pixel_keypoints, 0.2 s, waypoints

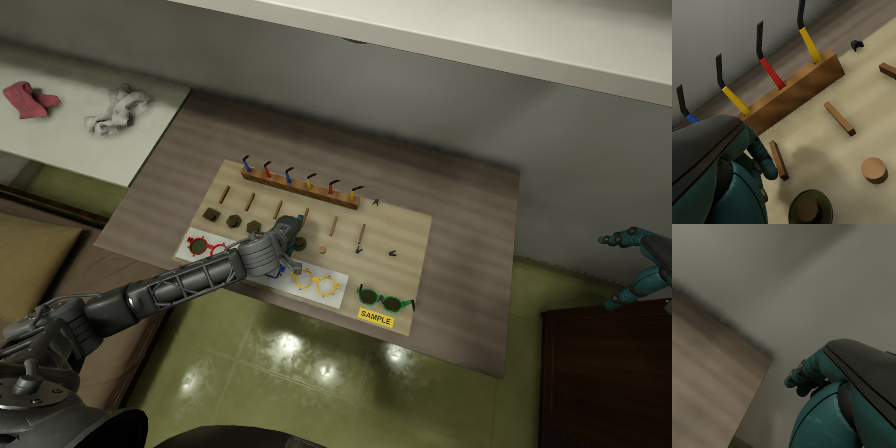R 477 81 483, 0 36 93, 30 -89 35, 96, tips 15 -12 123, 21 106 124, 4 106 125, -13 107 122. L -119 47 806, 0 36 93, -29 89 -34, 31, tips 16 -15 108, 16 -79 108, 6 -43 74, -10 -40 66. Base. Head 17 69. Camera 821, 0 -36 -93

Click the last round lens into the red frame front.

R852541500t500500500 L455505523457539519464513522t500500500i500500500m500500500r500500501
